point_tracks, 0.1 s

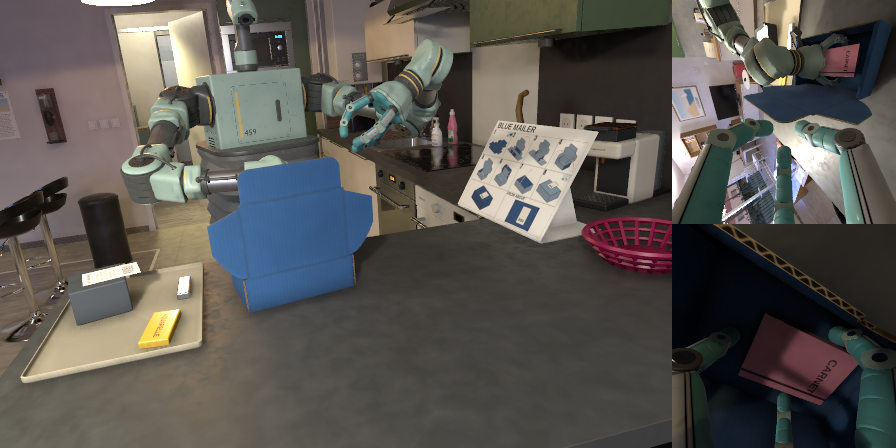R -110 124 1080, 8 95 30, 92 -19 34, 111, tips 0 -63 147, 55 32 147, -54 32 147. L 38 -174 974, -69 71 -12, 33 46 82, 29, tips 0 23 147, 20 -11 146, -19 -11 146. Base. Camera 451, -9 -95 -30
0: (280.7, 227.5, 1.044)
1: (259.1, 283.9, 1.057)
2: (313.6, 270.9, 1.102)
3: (0.000, -0.063, 0.147)
4: (0.055, 0.032, 0.147)
5: (-0.054, 0.032, 0.147)
10: (392.8, 99.0, 0.988)
11: (356.8, 145.7, 0.994)
12: (349.6, 131.3, 0.954)
13: (0.000, 0.023, 0.147)
14: (0.020, -0.011, 0.146)
15: (-0.019, -0.011, 0.146)
base: (0.000, 0.000, 0.000)

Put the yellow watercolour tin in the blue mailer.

0: (280.3, 225.1, 1.042)
1: (258.6, 281.6, 1.056)
2: (313.3, 268.6, 1.100)
3: (0.000, -0.064, 0.147)
5: (-0.055, 0.031, 0.147)
10: (392.8, 99.0, 0.988)
11: (356.8, 145.7, 0.994)
12: (349.6, 131.1, 0.953)
14: (0.020, -0.012, 0.146)
15: (-0.020, -0.011, 0.147)
